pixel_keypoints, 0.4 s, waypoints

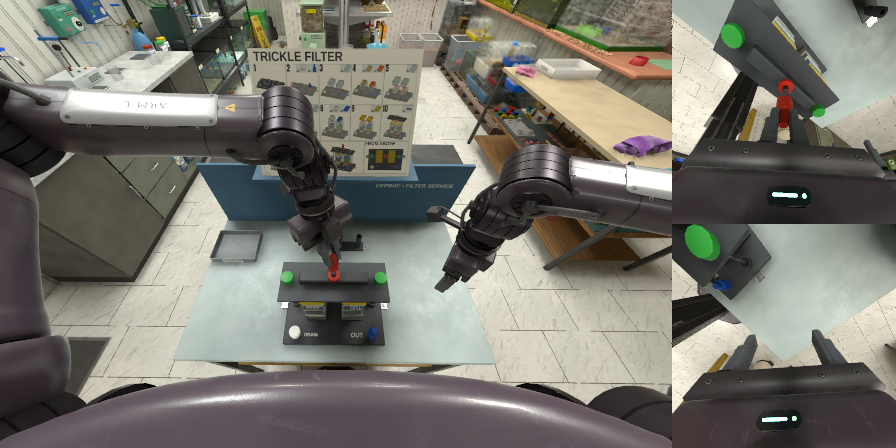R 260 112 522, 0 61 79, 58 -64 50, 80. L -10 69 474, 19 77 61, 78 -49 38, 14. Base. Head 0 52. Camera 725, 0 -61 -79

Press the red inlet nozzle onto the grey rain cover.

R635529501 L481485525499548515491555527 B500500500 E499500
